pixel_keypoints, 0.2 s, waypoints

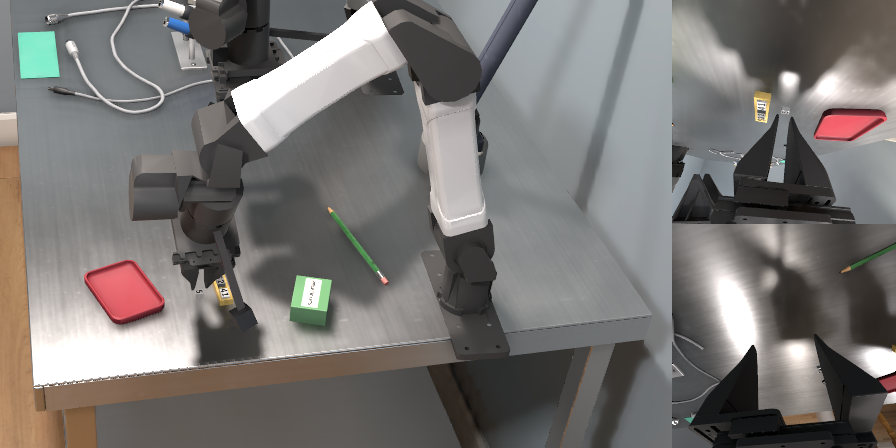R -82 -160 1571, -6 79 62, 22 61 -76, 75. L -168 72 1387, -25 37 89, -94 11 -31, 15. Camera 939, 9 -79 -61

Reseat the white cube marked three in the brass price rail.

R444215500 L387518500357575499384571500
